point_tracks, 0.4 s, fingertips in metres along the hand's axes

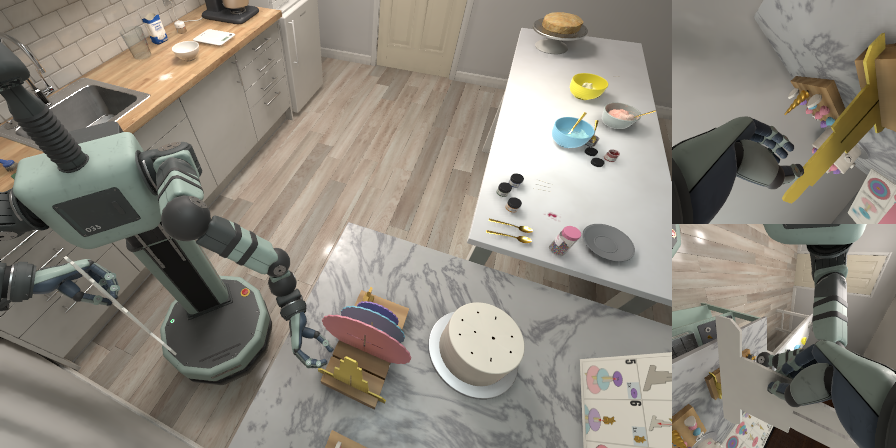R -429 139 641, 67 66 35, 36 -70 62, 0, tips 13 32 104, 18 44 106, 4 43 104, -11 41 102. L -25 311 802, 88 46 -9, 46 -79 40, 19, tips 12 -23 105, 18 -55 105, 3 -55 105, -10 -55 102. Base. Camera 1024, -3 -62 -79
0: (47.7, 257.1, 0.600)
1: (104.7, 300.7, 0.635)
2: (112.9, 292.0, 0.648)
3 thumb: (0.013, 0.032, 0.104)
4 index: (0.018, 0.044, 0.106)
5 middle: (0.004, 0.043, 0.104)
6 ring: (-0.011, 0.041, 0.102)
10: (280.7, 329.2, 0.812)
11: (328.3, 346.3, 0.809)
12: (320.7, 361.8, 0.794)
13 thumb: (0.012, -0.023, 0.105)
14 index: (0.018, -0.055, 0.105)
15 middle: (0.003, -0.055, 0.105)
16 ring: (-0.010, -0.055, 0.102)
base: (0.000, 0.000, 0.000)

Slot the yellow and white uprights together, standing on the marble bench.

0: (47.6, 256.8, 0.600)
1: (104.7, 300.4, 0.635)
2: (112.8, 291.7, 0.648)
3 thumb: (0.012, 0.049, 0.097)
4 index: (0.016, 0.032, 0.101)
5 middle: (0.004, 0.040, 0.103)
6 ring: (-0.010, 0.038, 0.101)
10: (281.9, 330.0, 0.811)
11: (329.6, 347.2, 0.809)
12: (321.9, 362.7, 0.793)
14 index: (0.018, -0.055, 0.106)
15 middle: (0.003, -0.055, 0.106)
